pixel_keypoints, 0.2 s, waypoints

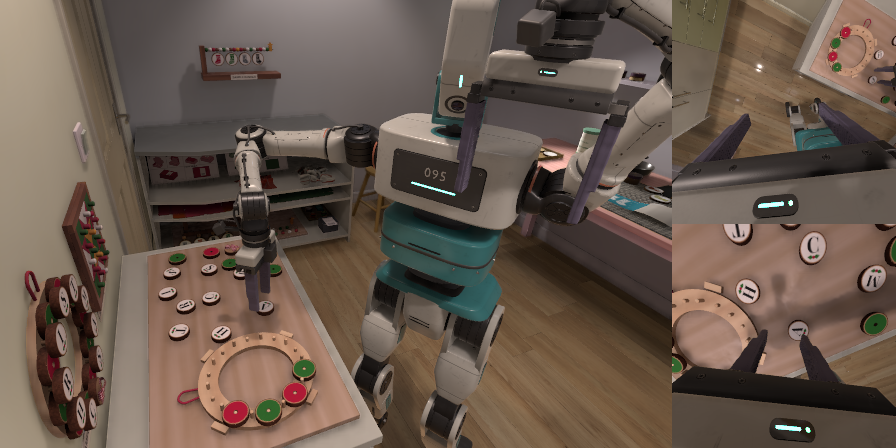R -193 185 995, -4 87 49, 23 -47 85, 61. L 230 -37 504, -4 87 50, -82 -31 48, 128. Base. Camera 745, 4 -87 -49

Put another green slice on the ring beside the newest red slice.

R428517588424586584436559584 L705314500621434500741482500 B500500500
